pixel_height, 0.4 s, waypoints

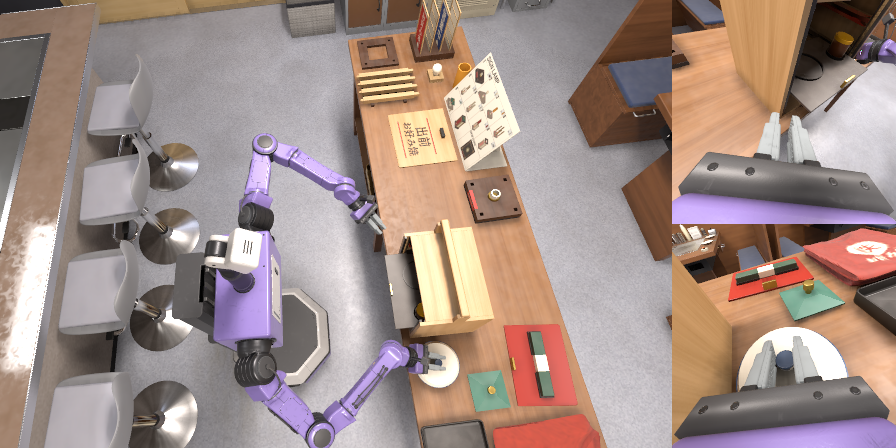R 313 1536 137, 88 47 -10, -11 0 -99, 26. L 114 1442 617, 64 53 -55, -65 0 -76, 16. Base. Camera 1602, -4 91 41, 100 4 0

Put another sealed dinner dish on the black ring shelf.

R435364106501506500488 L379228160 B500500500
